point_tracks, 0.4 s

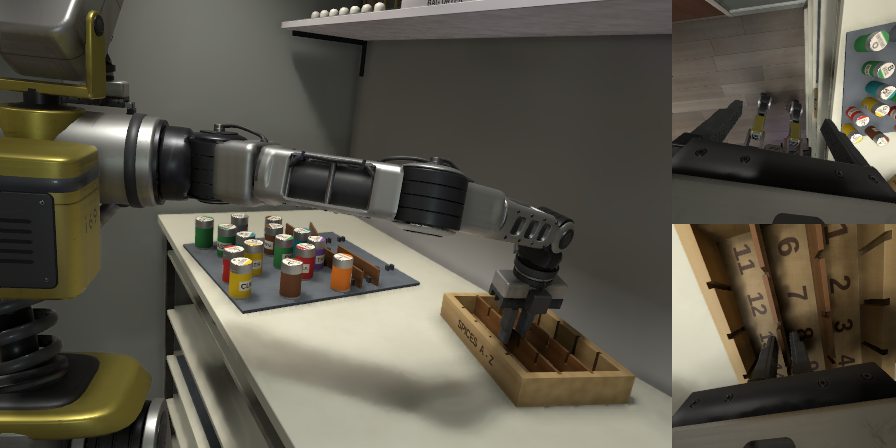R 309 195 911, -13 89 43, 98 5 20, 18. L -473 -163 1029, -10 96 27, 99 6 16, 110. Base. Camera 444, 10 -96 -27
0: (530.8, 276.4, 0.858)
1: (500.8, 334.1, 0.907)
2: (520.3, 334.2, 0.914)
10: (95.4, 78.8, 0.997)
11: (131.3, 143.8, 1.040)
12: (62.1, 138.5, 1.019)
base: (0.000, 0.000, 0.000)

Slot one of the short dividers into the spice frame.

0: (531.3, 273.1, 0.857)
1: (501.2, 331.1, 0.905)
2: (520.8, 331.2, 0.913)
10: (95.0, 78.7, 0.996)
11: (131.0, 143.7, 1.040)
12: (61.8, 138.4, 1.019)
